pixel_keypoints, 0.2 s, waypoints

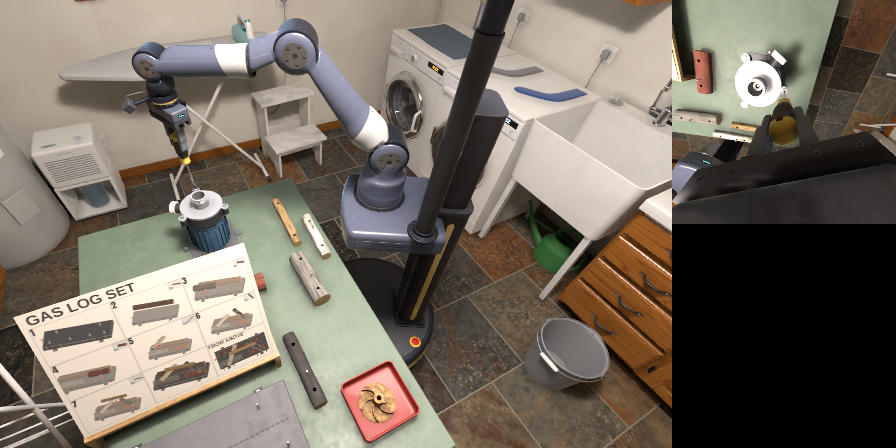R -435 -223 990, -5 68 73, -80 -46 38, 31. Base. Camera 1724, 5 -68 -74

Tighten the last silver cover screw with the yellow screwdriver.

R330320501347385501340375502
